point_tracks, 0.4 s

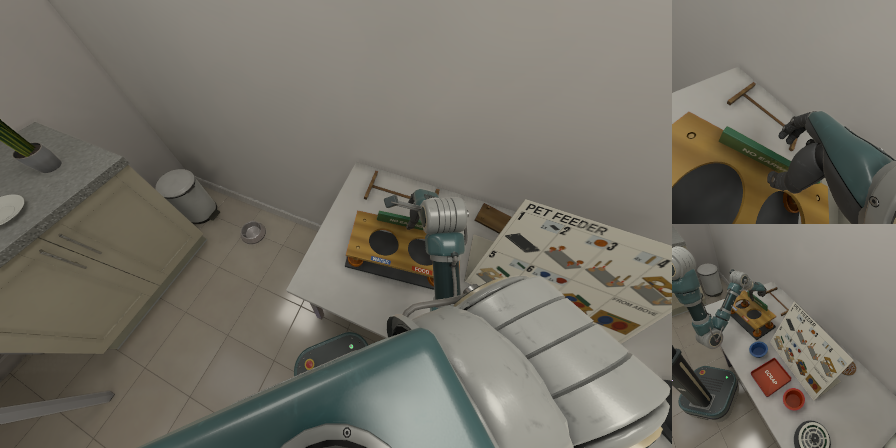R 223 -24 667, -2 44 90, 29 -85 43, 53, tips 15 13 125, 24 81 126, 6 81 126, -10 41 66, -22 39 59. Base. Camera 726, 0 -50 -86
0: (425.9, 192.0, 0.559)
1: (408.5, 225.6, 0.651)
2: (412.2, 204.8, 0.682)
3: (0.015, 0.013, 0.125)
4: (0.024, 0.081, 0.126)
5: (0.006, 0.081, 0.126)
6: (-0.010, 0.041, 0.066)
7: (-0.022, 0.039, 0.059)
base: (0.000, 0.000, 0.000)

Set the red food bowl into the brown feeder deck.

0: (441.8, 188.7, 0.529)
1: (421.6, 223.6, 0.621)
2: (423.6, 204.8, 0.650)
3: (0.015, 0.017, 0.125)
4: (0.024, 0.076, 0.126)
5: (0.006, 0.076, 0.126)
7: (-0.021, 0.039, 0.059)
